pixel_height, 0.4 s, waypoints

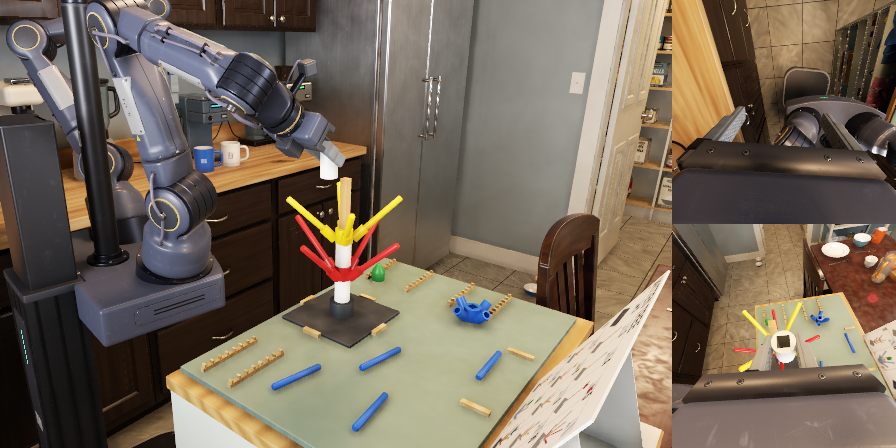R -6 209 945, 55 61 57, 73 -1 -69, 31. L -461 173 1492, 0 100 0, 67 0 -74, 110. Base. Camera 580, 1 33 94, 100 -2 0

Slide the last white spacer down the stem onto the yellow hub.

R318154369501492501469 L164096407500500500500 B500500500
